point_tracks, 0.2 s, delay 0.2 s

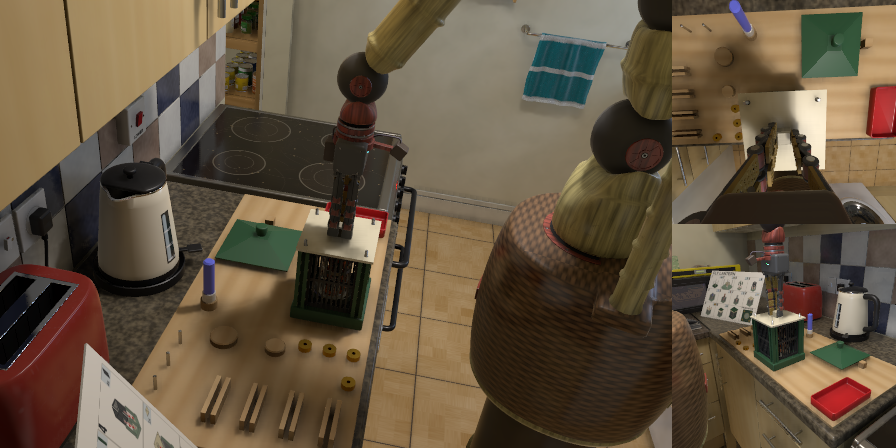R 11 -2 1172, -12 84 54, 16 -52 84, 21. Camera 1738, 11 -84 -54
0: (349.3, 164.1, 1.108)
1: (339.3, 227.9, 1.155)
2: (342.7, 216.3, 1.189)

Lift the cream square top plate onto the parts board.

0: (352.8, 144.2, 1.096)
1: (343.0, 207.9, 1.148)
2: (345.5, 199.7, 1.173)
